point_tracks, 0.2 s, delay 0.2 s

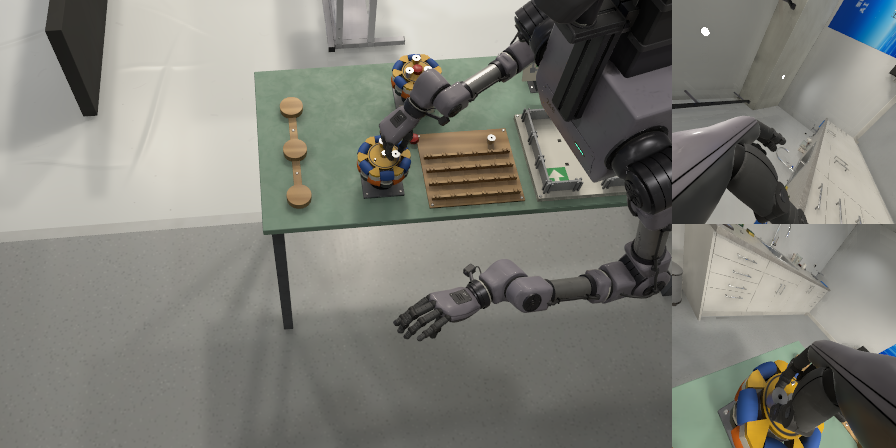R 163 -196 1988, -1 52 86, -85 45 -28, 7, tips 15 32 124, 22 62 125, 5 45 63, -12 43 56, -28 40 51. L 177 229 1567, -59 74 30, 68 27 68, 96, tips 15 12 123, 26 -105 124, 5 -106 125, -16 -106 122, -40 -102 103. Base. Camera 2556, 1 -51 -86
0: (398.0, 124.3, 1.885)
1: (398.2, 149.8, 1.992)
2: (390.1, 153.9, 1.984)
3: (0.015, 0.032, 0.124)
4: (0.022, 0.062, 0.125)
5: (0.005, 0.045, 0.063)
6: (-0.012, 0.043, 0.056)
7: (-0.028, 0.040, 0.051)
10: (452.4, 288.7, 1.530)
11: (432.6, 332.8, 1.606)
12: (400.2, 323.8, 1.527)
13: (0.015, 0.012, 0.123)
14: (0.026, -0.105, 0.124)
15: (0.005, -0.106, 0.125)
16: (-0.016, -0.106, 0.122)
17: (-0.040, -0.102, 0.103)
base: (0.000, 0.000, 0.000)

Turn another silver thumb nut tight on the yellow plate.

0: (397.8, 124.1, 1.885)
1: (397.5, 150.7, 1.990)
2: (390.7, 152.6, 1.986)
3: (0.023, 0.066, 0.108)
4: (0.020, 0.030, 0.108)
5: (0.005, 0.044, 0.063)
10: (452.1, 288.7, 1.530)
11: (432.3, 332.7, 1.606)
12: (399.9, 323.7, 1.527)
